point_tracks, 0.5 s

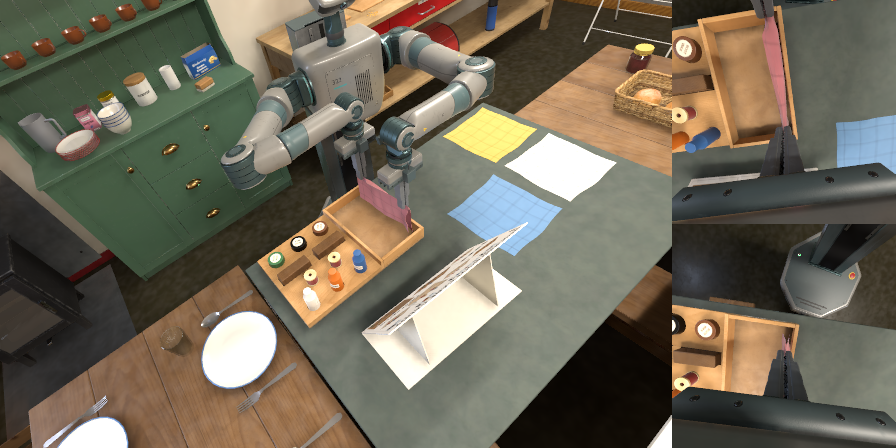R 86 -168 1239, 19 63 75, 78 -56 28, 3. L 204 -64 1121, 19 63 75, 78 -57 28, 3. Base. Camera 985, -19 -64 -75
0: (355.1, 145.2, 1.149)
1: (357.9, 175.1, 1.236)
2: (362.9, 171.6, 1.242)
10: (399.6, 173.3, 1.030)
11: (404.6, 200.2, 1.124)
12: (399.2, 204.2, 1.117)
base: (0.000, 0.000, 0.000)

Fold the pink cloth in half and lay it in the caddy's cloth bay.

0: (355.6, 144.8, 1.150)
1: (358.2, 174.8, 1.237)
2: (363.4, 171.2, 1.243)
10: (400.3, 172.7, 1.030)
11: (405.3, 199.6, 1.123)
12: (399.8, 203.7, 1.117)
